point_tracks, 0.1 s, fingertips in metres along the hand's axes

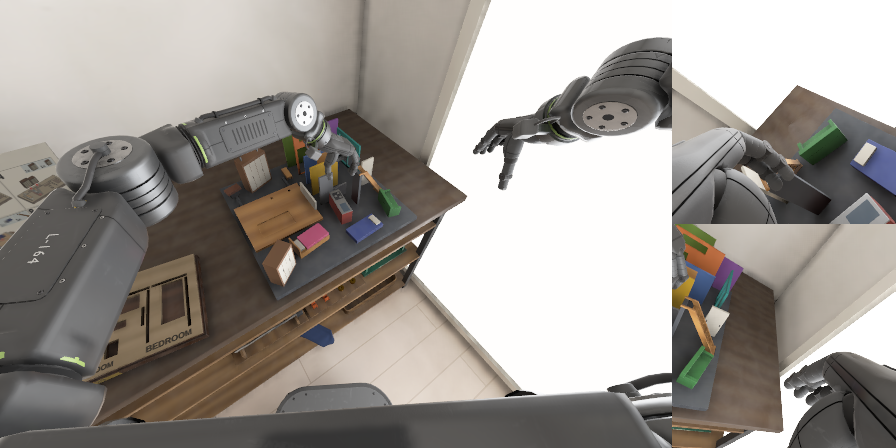R 285 -107 456, 0 61 79, -6 -79 61, 81, tips 13 -10 103, 18 89 104, 3 90 105, -11 90 102, -24 88 86. L 13 -129 628, 0 61 79, -91 33 -25, 45, tips 12 -10 104, 20 -68 106, 6 -68 105, -9 -34 56, -18 -33 50. Base. Camera 586, 0 -61 -79
0: (530.3, 99.2, 0.361)
1: (502.5, 183.7, 0.425)
2: (478.4, 148.4, 0.487)
3 thumb: (0.013, -0.010, 0.103)
4 index: (0.018, 0.089, 0.104)
5 middle: (0.003, 0.090, 0.105)
6 ring: (-0.011, 0.090, 0.102)
7 little: (-0.024, 0.088, 0.086)
10: (340.9, 129.1, 0.533)
11: (328.2, 175.7, 0.620)
12: (351.4, 168.7, 0.636)
13 thumb: (0.012, -0.010, 0.104)
14 index: (0.020, -0.068, 0.106)
15 middle: (0.006, -0.068, 0.105)
16 ring: (-0.009, -0.034, 0.056)
17 little: (-0.018, -0.033, 0.050)
base: (0.000, 0.000, 0.000)

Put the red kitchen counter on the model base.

0: (529.8, 99.2, 0.362)
1: (502.2, 183.6, 0.426)
2: (478.2, 148.4, 0.488)
10: (340.6, 144.2, 0.563)
11: (328.5, 186.6, 0.650)
12: (350.7, 179.6, 0.666)
15 middle: (0.005, -0.068, 0.105)
